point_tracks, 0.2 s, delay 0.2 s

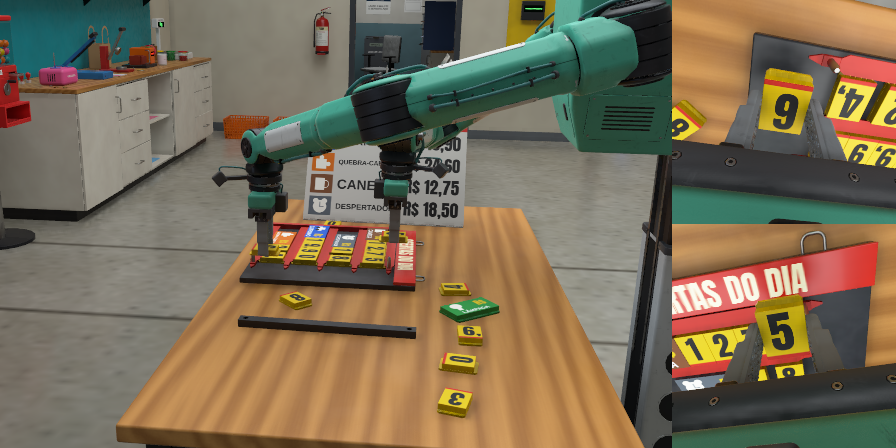R 122 20 1560, -2 96 29, -10 28 -95, 39. L -145 45 1530, -1 96 28, 10 -28 95, 39. Base. Camera 1403, 1 -96 -28
0: (395.8, 176.6, 1.526)
1: (393.8, 228.4, 1.588)
2: (393.0, 236.8, 1.532)
10: (263.8, 188.2, 1.496)
11: (267.2, 240.8, 1.558)
12: (261.7, 249.6, 1.501)
base: (0.000, 0.000, 0.000)

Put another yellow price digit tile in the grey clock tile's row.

0: (395.8, 176.5, 1.526)
1: (393.7, 229.0, 1.584)
2: (393.0, 236.0, 1.537)
10: (264.5, 205.4, 1.508)
11: (267.4, 257.7, 1.566)
12: (262.9, 265.5, 1.519)
